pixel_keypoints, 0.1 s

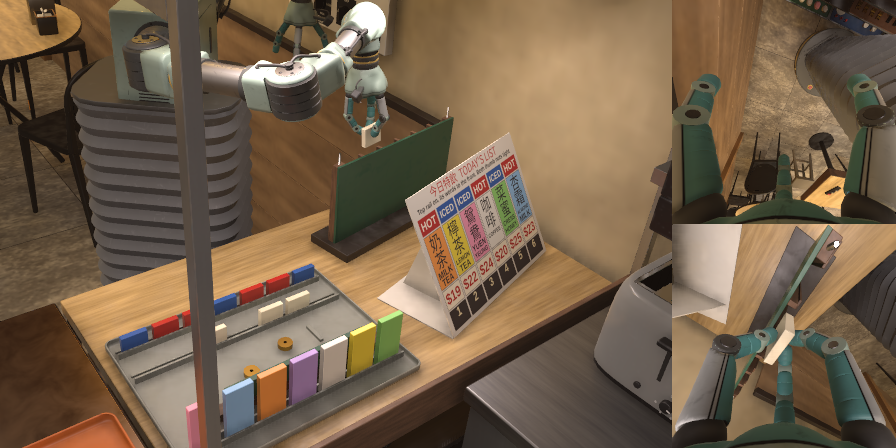R 72 -212 1630, 7 85 53, -71 -33 62, 12, tips 0 -17 146, 10 7 145, -10 8 145. L -98 -456 1967, -5 84 54, -9 53 -84, 142, tips 0 82 147, 71 -41 147, -71 -41 147. Base. Camera 974, 5 -84 -54

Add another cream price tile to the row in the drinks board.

R529285501534362504528359499t500505498i499497499m502497499 L464182500 B500500500
